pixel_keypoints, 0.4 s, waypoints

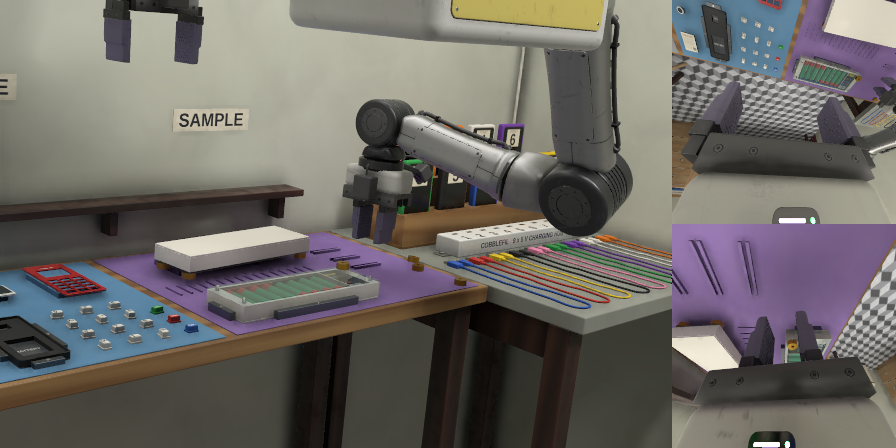R 57 14 1471, -12 97 19, 80 21 -56, 30. L -230 -216 1184, -9 97 22, 68 -10 73, 94. Base. Camera 405, 9 -97 -22

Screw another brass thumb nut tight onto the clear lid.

R596402586570501583594511578 L322117500 B500500500
